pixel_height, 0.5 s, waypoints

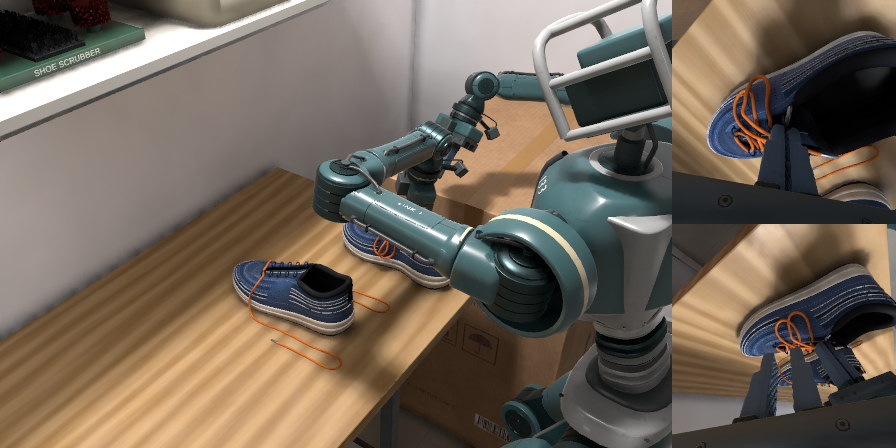R 200 747 1260, -48 80 -37, 49 -10 -86, 14. L 130 801 1150, -19 97 13, 5 14 -99, 2. Base. Camera 919, -2 57 82, 100 3 0

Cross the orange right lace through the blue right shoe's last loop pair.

R434170172 L407219118500500500515 B500500500
